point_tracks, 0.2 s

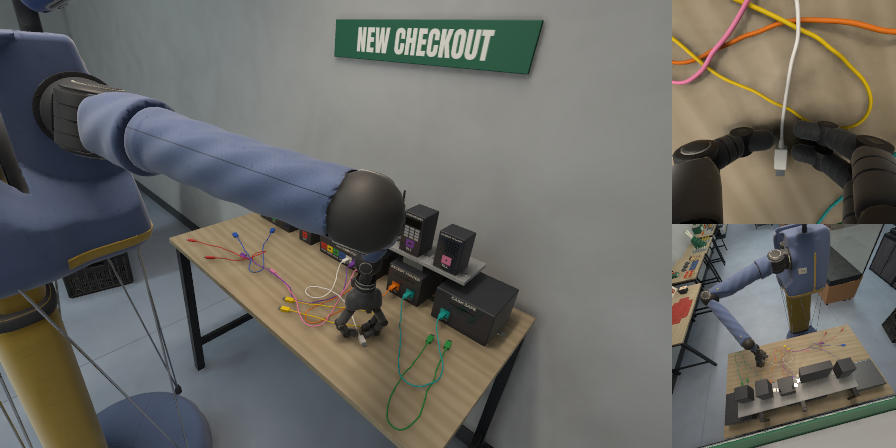R 73 338 1089, -6 89 45, 96 -7 28, 20, tips 0 -22 159, 15 20 160, -15 20 160. Base. Camera 787, 6 -89 -45
0: (362.3, 301.9, 1.035)
1: (352.5, 333.8, 1.083)
2: (364.6, 331.7, 1.094)
3: (0.000, -0.022, 0.159)
4: (0.015, 0.020, 0.160)
5: (-0.015, 0.020, 0.160)
base: (0.000, 0.000, 0.000)

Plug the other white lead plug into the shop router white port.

0: (362.3, 302.5, 1.036)
1: (354.8, 333.9, 1.087)
2: (362.4, 332.6, 1.093)
3: (0.000, -0.017, 0.155)
4: (0.015, 0.014, 0.157)
5: (-0.015, 0.014, 0.157)
